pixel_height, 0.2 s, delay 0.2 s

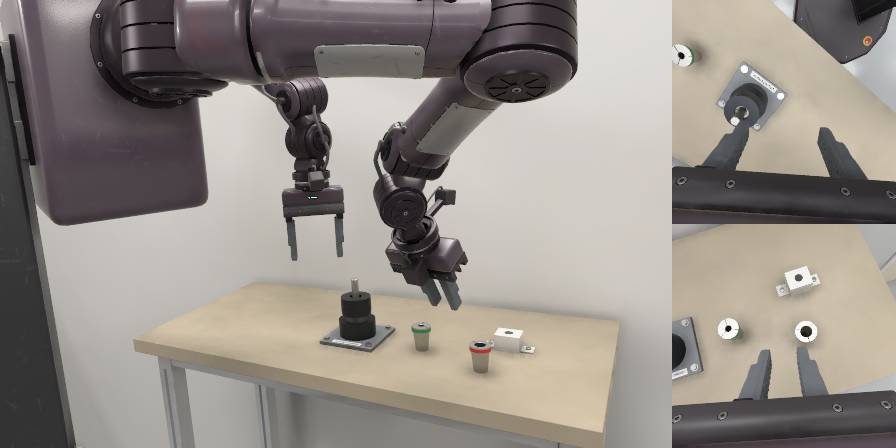R 154 302 856, 35 86 37, 73 0 -68, 27. L -53 250 1017, 0 100 0, -100 0 -5, 74. Base. Camera 434, -1 19 98, 100 7 0

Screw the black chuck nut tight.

done
